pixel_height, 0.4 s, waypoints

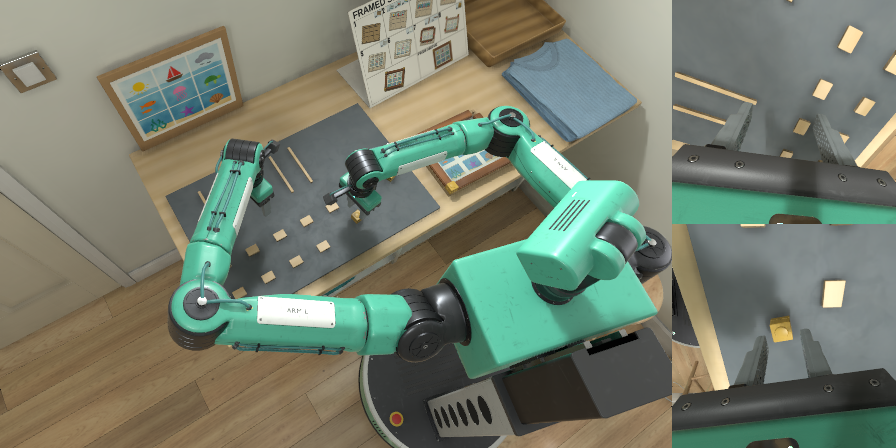R 93 1123 569, 0 100 1, -66 0 75, 37. L -171 1059 554, 1 100 0, 69 -1 -72, 70. Base. Camera 1188, 3 91 42, 100 -3 0

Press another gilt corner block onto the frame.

R357208065 L256200129 B500500500
